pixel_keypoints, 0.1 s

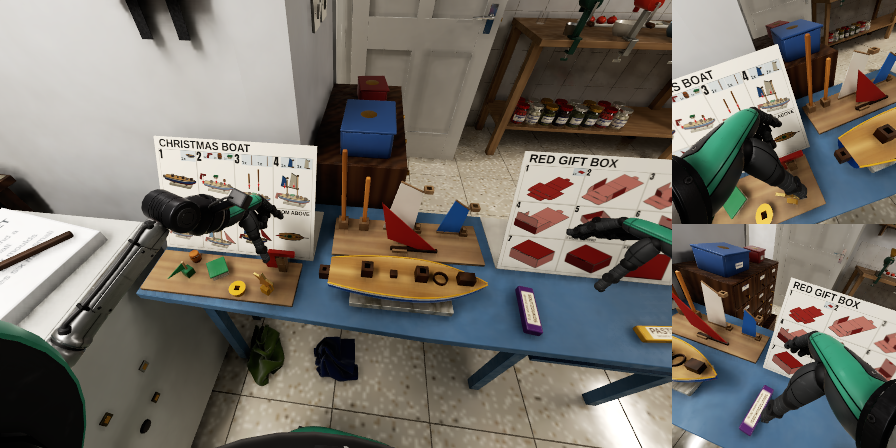R 476 62 533, -41 53 74, 11 -78 62, 96, tips 15 -12 123, 21 106 124, 4 106 125, -13 107 122, -28 104 102. L -135 22 604, 41 63 66, -12 75 -65, 71, tips 15 12 123, 15 -104 124, 6 -44 78, -10 -39 70, -22 -39 63. Base. Head 12 45. Camera 631, -1 -68 -73

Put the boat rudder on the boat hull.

Rt500500500i500500500m500500500r500500500l500500500 L402457508431539511442493503t500496501i500504501m500500496r500499496l501499498 B500500500
